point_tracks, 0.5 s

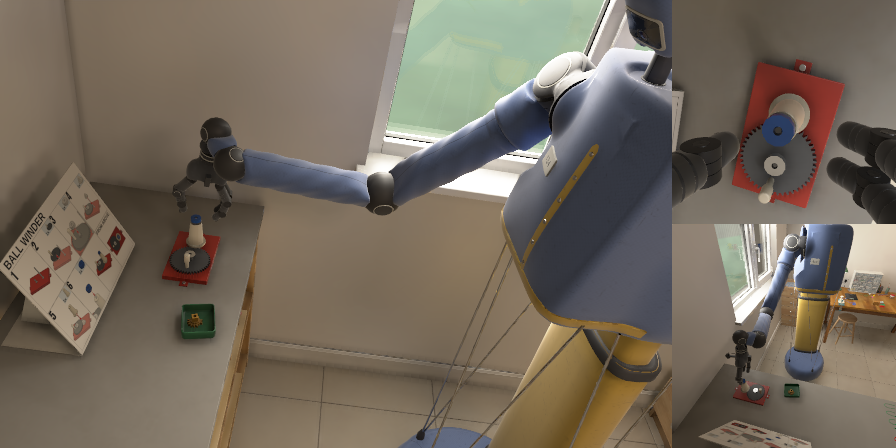R -382 -43 1736, -29 72 63, 95 14 28, 71, tips 0 -46 177, 15 49 178, -15 45 178. Base. Camera 1237, 14 -78 -61
0: (206.1, 174.8, 1.661)
1: (182.7, 205.3, 1.723)
2: (215.3, 210.0, 1.749)
3: (0.000, -0.046, 0.177)
4: (0.015, 0.049, 0.178)
5: (-0.015, 0.045, 0.178)
base: (0.000, 0.000, 0.000)

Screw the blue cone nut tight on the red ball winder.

0: (229.7, 183.4, 1.646)
1: (195.9, 204.2, 1.701)
2: (225.7, 208.1, 1.753)
3: (0.000, -0.047, 0.177)
4: (0.015, 0.046, 0.178)
5: (-0.015, 0.046, 0.178)
